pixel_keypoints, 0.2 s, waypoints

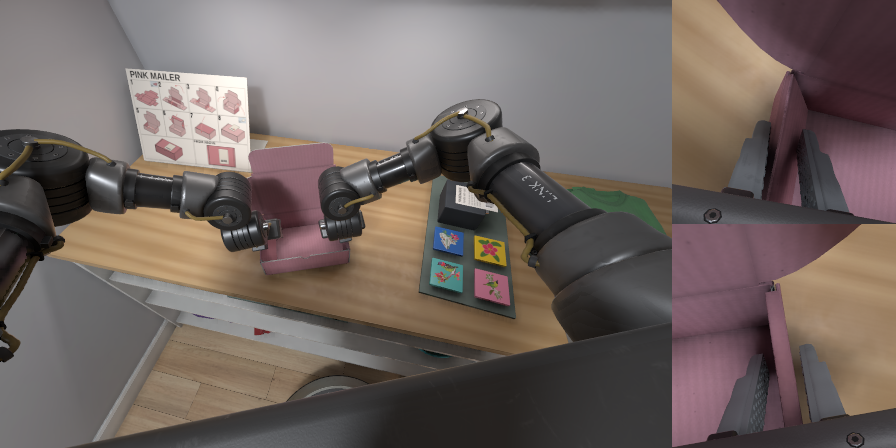R 15 7 766, 0 5 100, 97 -24 1, 26. L -195 23 728, -7 4 100, 98 -16 8, 23. Head -10 53. Camera 647, 0 -60 -80

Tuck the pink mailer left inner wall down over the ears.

R505503514497507512512501511 L421515519433514516422517515 E502500
